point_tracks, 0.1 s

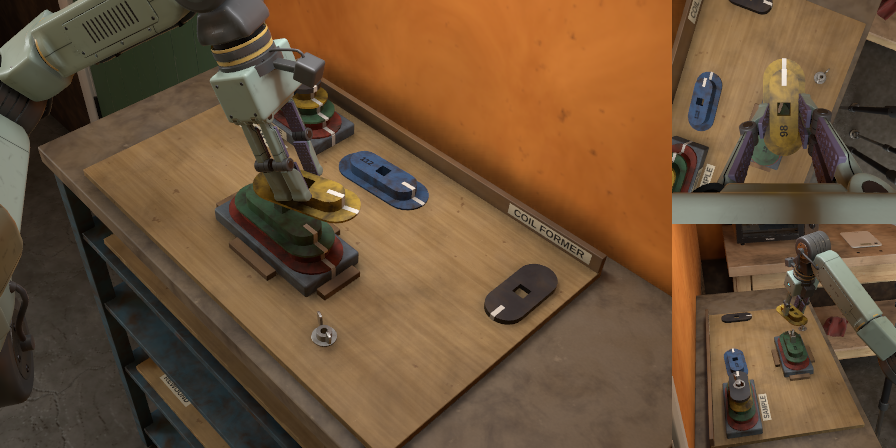R -42 -57 888, 34 79 51, -47 61 -64, 35. Base. Camera 739, 0 -72 -69
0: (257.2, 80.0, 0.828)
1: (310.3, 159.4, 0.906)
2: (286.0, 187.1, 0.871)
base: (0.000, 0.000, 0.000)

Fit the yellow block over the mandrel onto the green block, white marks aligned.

0: (247.0, 60.0, 0.857)
1: (295.6, 146.6, 0.924)
2: (268.2, 165.2, 0.900)
